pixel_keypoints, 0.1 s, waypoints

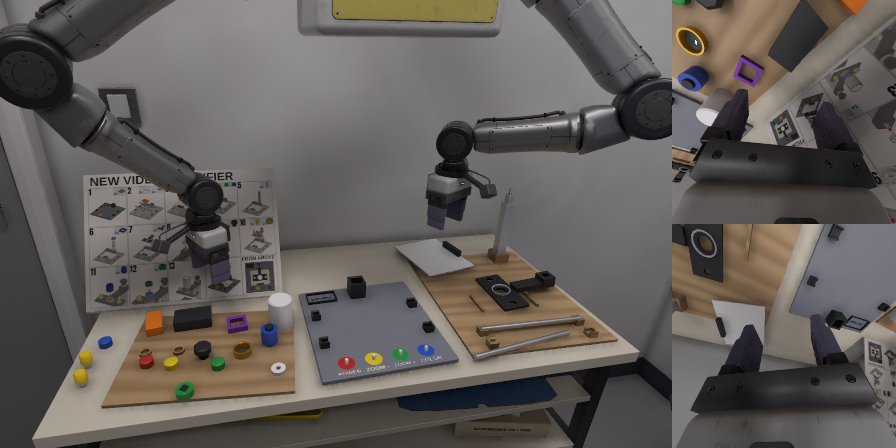R 244 -14 915, -1 91 41, -74 27 -61, 61. L -272 96 888, 0 91 41, -67 -31 68, 80. Base. Camera 584, 1 -91 -41

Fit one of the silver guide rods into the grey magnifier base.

R639441494635513485628523505 L336516495339576500350607489 B500500500
